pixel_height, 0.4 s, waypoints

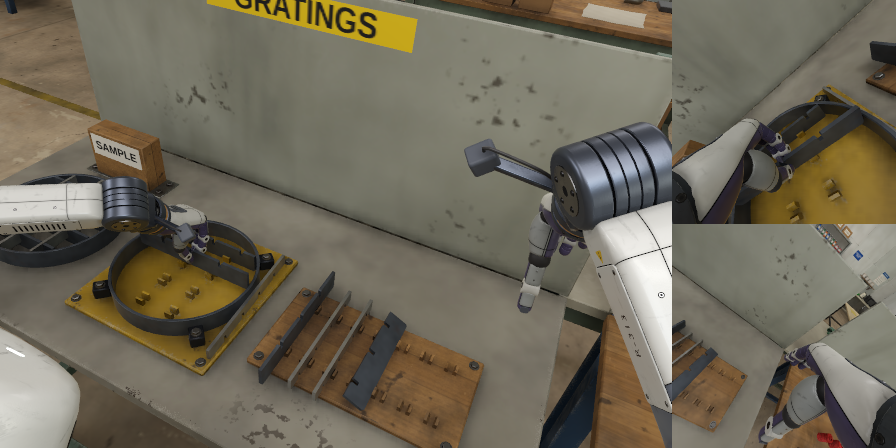R 263 398 428, 0 100 0, 45 0 89, 96, tips 15 -12 123, 21 106 124, 4 106 125, -13 107 122, -28 104 102. L -232 682 727, 0 100 6, -47 5 -88, 1, tips 15 -38 124, 23 -54 125, 7 -53 125, -11 -43 56, -22 -42 51. Camera 734, 4 63 78, 100 -7 0

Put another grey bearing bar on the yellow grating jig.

R534269336 L196258031500500500499t503480491i499508496m499510495r500500500l501501501
